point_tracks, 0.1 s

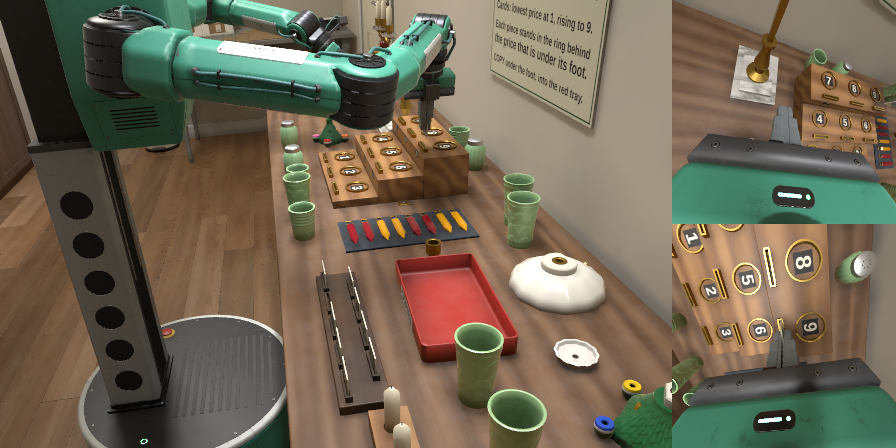R 202 -229 1285, 4 79 61, 99 -11 8, 1. L 64 -407 1596, 74 66 15, 3 19 -98, 0. Base. Camera 1313, -6 -89 -46
0: (427.0, 72.1, 1.213)
1: (419.4, 122.9, 1.285)
2: (428.3, 122.0, 1.286)
10: (326.4, 49.1, 1.577)
11: (357.9, 78.9, 1.586)
12: (357.4, 79.3, 1.605)
base: (0.000, 0.000, 0.000)

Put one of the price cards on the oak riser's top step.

0: (426.9, 73.0, 1.212)
1: (419.6, 123.8, 1.284)
2: (428.2, 122.9, 1.286)
10: (326.4, 49.0, 1.577)
11: (357.9, 78.8, 1.585)
12: (357.4, 79.2, 1.605)
